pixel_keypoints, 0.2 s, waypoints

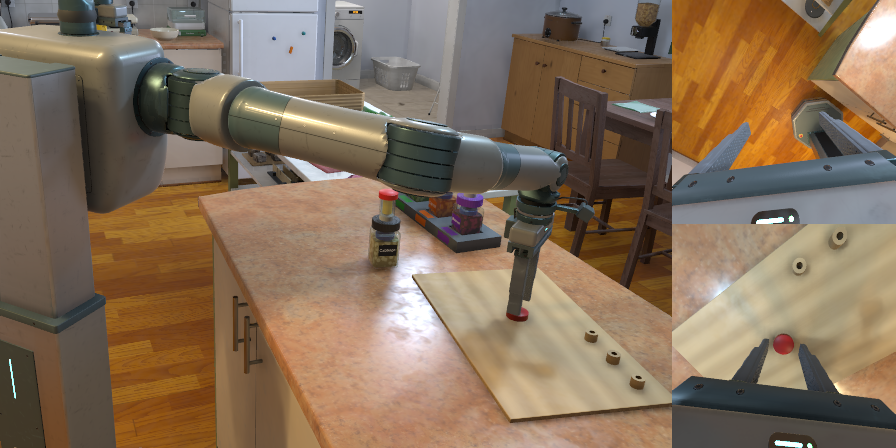R 344 143 1326, -5 92 38, -50 31 -81, 56. L -578 -379 1768, -5 92 38, 91 20 -36, 128. Base. Camera 668, 5 -92 -39

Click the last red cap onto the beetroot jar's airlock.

R689541507 L266199500293278500247267500 B500500500
